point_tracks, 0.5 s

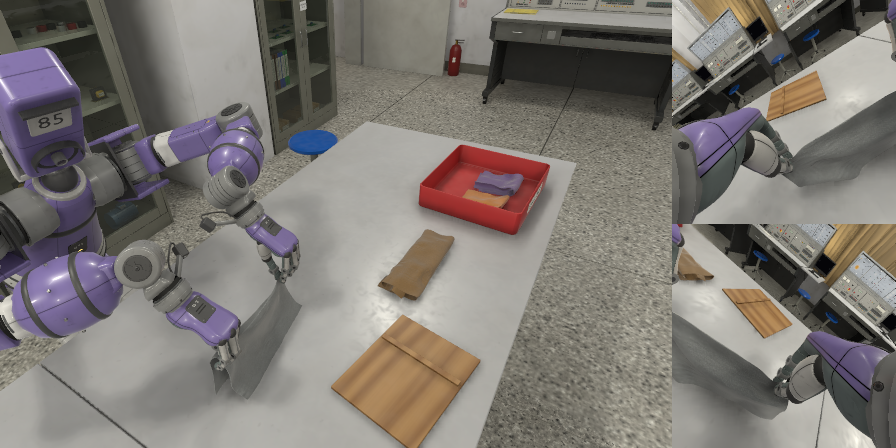R -196 230 770, 5 81 58, 93 17 -32, 0, tips 16 39 125, 23 50 126, 4 48 125, -12 47 122. L -119 112 929, 5 81 58, -93 -17 32, 0, tips 14 -39 125, 19 -52 126, 3 -48 126, -13 -47 122. Base. Camera 1543, -4 -81 -59
0: (211.3, 304.5, 0.700)
1: (221.0, 350.0, 0.773)
2: (230.5, 353.0, 0.766)
3: (0.016, 0.039, 0.125)
4: (0.023, 0.050, 0.126)
5: (0.004, 0.048, 0.125)
6: (-0.012, 0.047, 0.122)
10: (272.7, 230.2, 0.859)
11: (275.8, 273.9, 0.932)
12: (284.1, 275.8, 0.925)
13: (0.014, -0.039, 0.125)
14: (0.019, -0.052, 0.126)
15: (0.003, -0.048, 0.126)
16: (-0.013, -0.047, 0.122)
base: (0.000, 0.000, 0.000)

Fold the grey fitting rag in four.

0: (230.3, 296.0, 0.686)
1: (238.0, 343.9, 0.758)
2: (248.8, 345.0, 0.755)
3: (0.018, 0.065, 0.112)
4: (0.019, 0.033, 0.118)
5: (0.005, 0.041, 0.121)
10: (266.8, 221.4, 0.851)
11: (270.2, 266.6, 0.923)
12: (279.2, 267.2, 0.920)
13: (0.018, -0.069, 0.112)
14: (0.019, -0.036, 0.119)
15: (0.005, -0.039, 0.121)
16: (-0.013, -0.048, 0.122)
